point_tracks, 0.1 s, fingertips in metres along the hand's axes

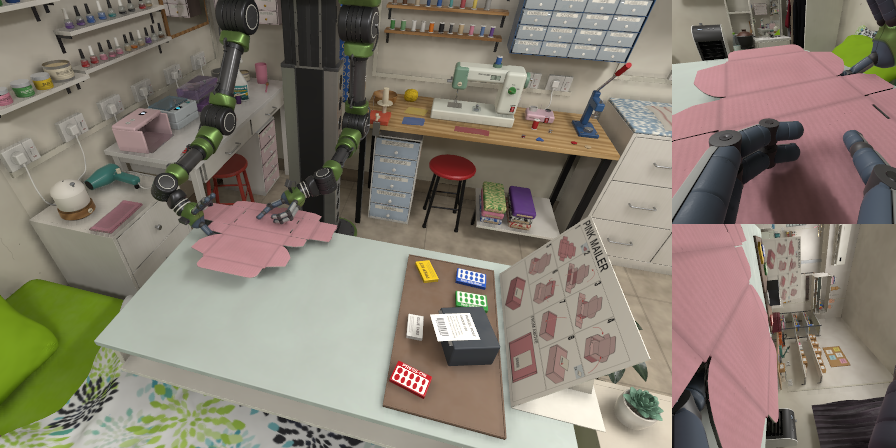R -362 7 1184, 86 31 -40, -1 -79 -62, 126, tips 0 -64 145, 12 104 128, -12 104 128. L -207 -12 1298, -50 72 -49, -84 -25 49, 43, tips 0 69 146, 12 8 133, -12 8 133. Base. Camera 1156, 2 -78 -63
0: (191.3, 213.6, 1.233)
1: (223.0, 242.9, 1.230)
2: (213.8, 206.1, 1.139)
3 thumb: (0.000, -0.064, 0.145)
4 index: (0.012, 0.104, 0.128)
5 middle: (-0.012, 0.104, 0.128)
10: (293.6, 195.4, 1.356)
11: (267.3, 217.3, 1.314)
12: (281.4, 221.8, 1.283)
13 thumb: (0.000, 0.069, 0.146)
14 index: (0.012, 0.008, 0.133)
15 middle: (-0.012, 0.008, 0.133)
base: (0.000, 0.000, 0.000)

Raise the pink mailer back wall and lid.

0: (191.3, 213.5, 1.233)
1: (223.0, 242.8, 1.230)
2: (213.9, 206.0, 1.139)
3 thumb: (0.000, -0.057, 0.149)
10: (293.6, 199.1, 1.363)
11: (267.5, 220.9, 1.321)
12: (281.6, 225.5, 1.290)
